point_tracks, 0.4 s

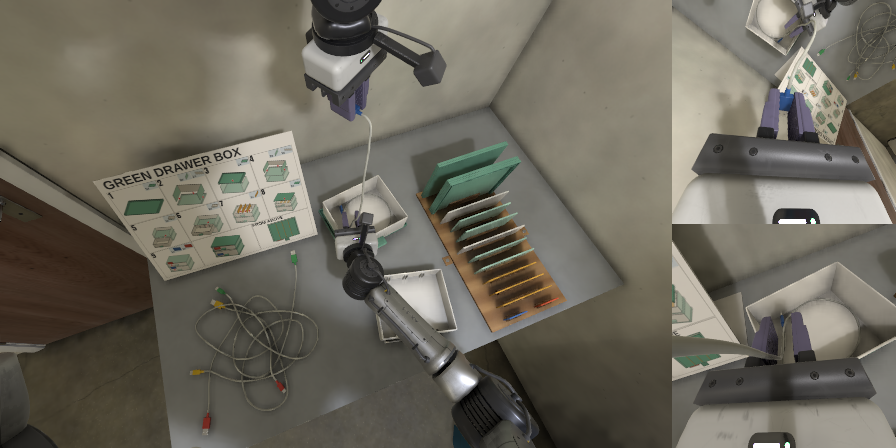R 38 -11 773, -11 -73 67, 99 -10 5, 20. L 17 -170 428, 7 35 93, -63 74 -23, 14. Base. Head 17 66. Camera 802, 0 -41 -91
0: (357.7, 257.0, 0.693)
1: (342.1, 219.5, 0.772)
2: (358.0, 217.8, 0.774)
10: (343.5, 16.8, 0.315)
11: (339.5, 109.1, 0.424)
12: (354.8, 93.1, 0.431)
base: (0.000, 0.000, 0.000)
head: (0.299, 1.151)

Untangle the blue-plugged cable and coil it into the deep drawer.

0: (357.8, 257.8, 0.691)
1: (333.3, 221.0, 0.770)
2: (366.8, 217.5, 0.774)
10: (343.3, 16.5, 0.315)
11: (342.6, 105.5, 0.425)
12: (351.6, 96.2, 0.430)
